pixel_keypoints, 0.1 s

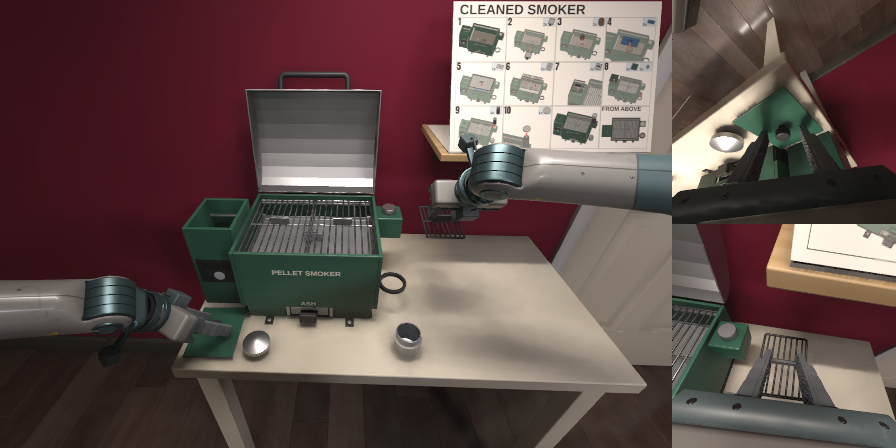R 249 -23 722, 2 22 98, 100 2 -3, 43. L -271 224 692, 28 40 87, -87 -28 41, 55. Base. Head -18 34. Camera 605, 0 -83 -56

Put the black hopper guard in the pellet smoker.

R593442464568466470590466471 L340637500 B500500500 E501500
